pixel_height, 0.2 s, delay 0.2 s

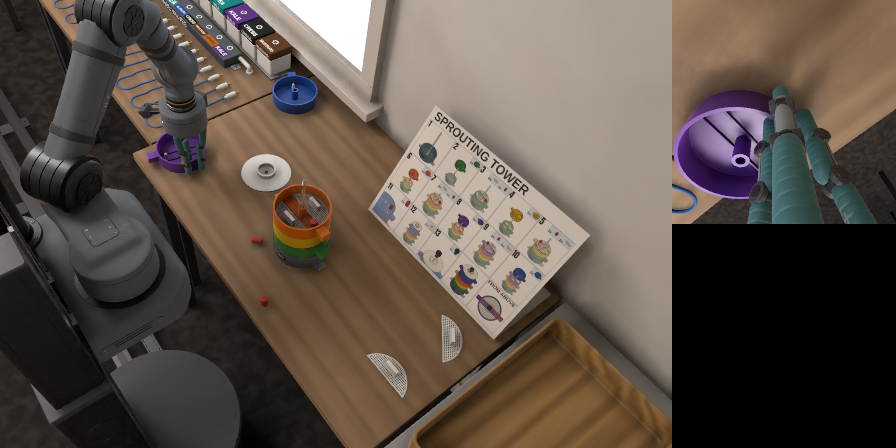R -272 1069 960, 0 100 0, 57 0 -82, 24. Base. Camera 1092, 6 80 60, 100 -8 0

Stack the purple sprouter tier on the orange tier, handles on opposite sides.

R192164023500500500476 B500500500
